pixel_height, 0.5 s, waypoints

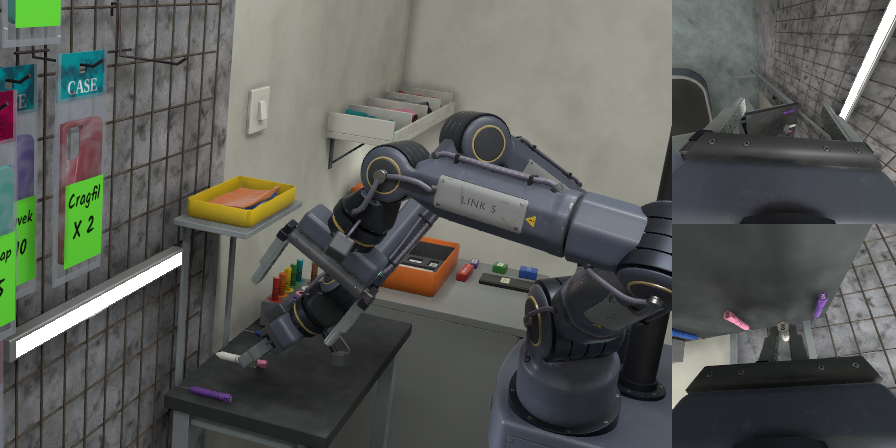R -79 656 1409, -67 71 23, -39 -7 -92, 15. L -6 423 1077, -45 87 22, -82 -50 28, 110. Base. Camera 713, 3 28 96, 99 -10 0

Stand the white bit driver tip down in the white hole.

R282323099458546515497 L296303290500500500500 B500500500
